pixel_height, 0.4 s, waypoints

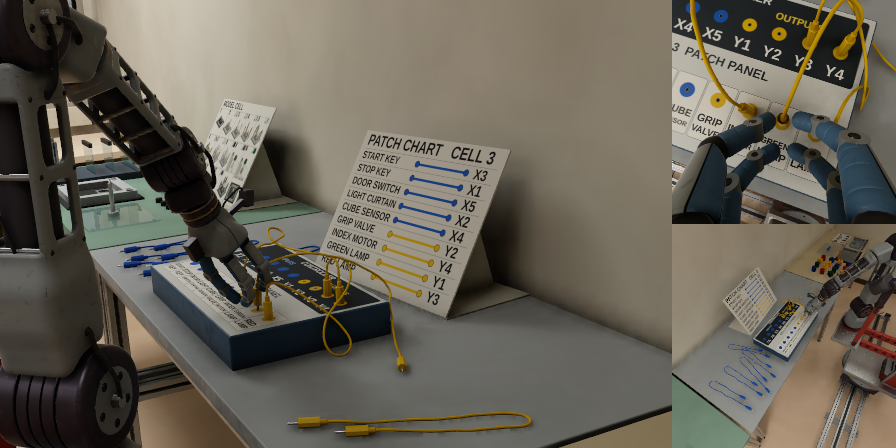R -164 414 1317, 32 89 33, 72 0 -69, 15, tips 18 -15 147, 18 16 146, -18 11 146, -18 -12 146. Base. Camera 510, -1 23 97, 100 6 0

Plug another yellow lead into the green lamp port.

R247288096500500500490t500506500i500495500m500499500r500502500
